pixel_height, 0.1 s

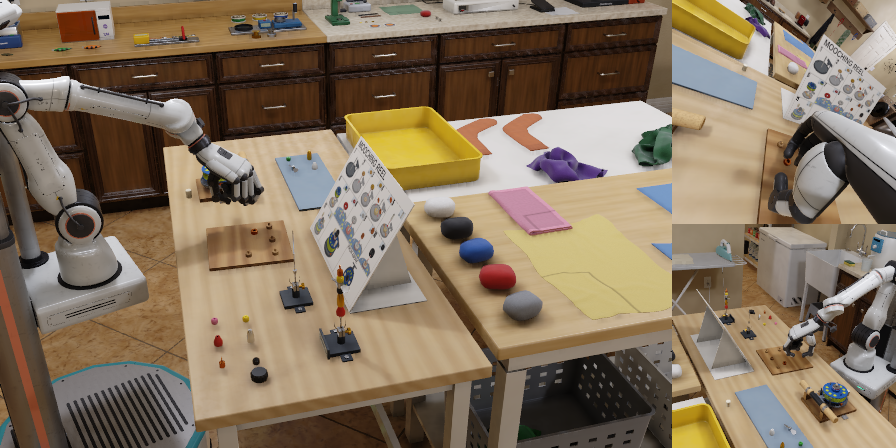R -292 923 1811, -1 100 1, 99 1 -17, 15, tips 25 41 154, 25 93 157, 9 62 105, -14 57 94, -30 56 85. Base. Camera 999, -1 48 88, 100 2 0

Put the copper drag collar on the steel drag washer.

R247213064499499499499t500500499i500499500m500500500r500500500l500500500 B500500500
